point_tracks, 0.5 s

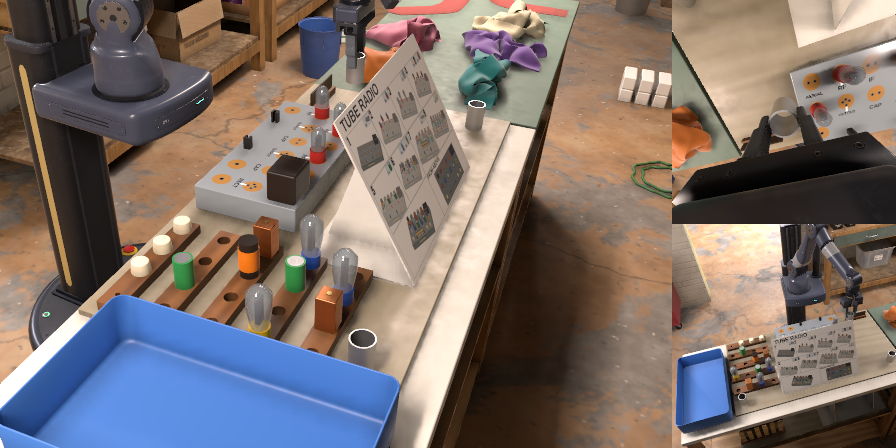R 42 -349 1515, 1 83 56, -36 52 -77, 38. Base. Camera 750, 4 -82 -57
0: (354.8, 0.7, 1.448)
1: (359.2, 53.0, 1.537)
2: (350.0, 62.5, 1.492)
base: (0.000, 0.000, 0.000)

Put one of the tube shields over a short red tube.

0: (321.8, -5.2, 1.400)
1: (324.7, 52.3, 1.474)
2: (321.0, 55.6, 1.459)
